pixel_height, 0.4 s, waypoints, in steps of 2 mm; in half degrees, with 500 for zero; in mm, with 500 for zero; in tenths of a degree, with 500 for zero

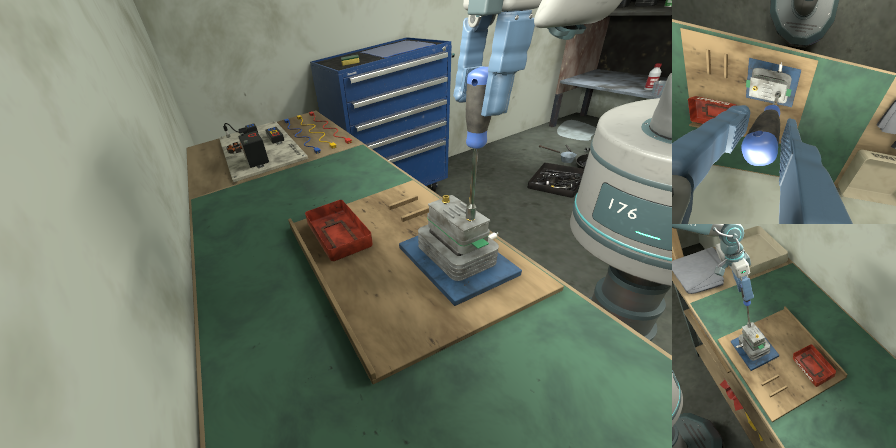R 177 154 437, -10 99 -3, 30 0 -96, 43. Base. Camera 1317, -9 57 82, 99 16 0

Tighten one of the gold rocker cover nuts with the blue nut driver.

R494098582508390492500
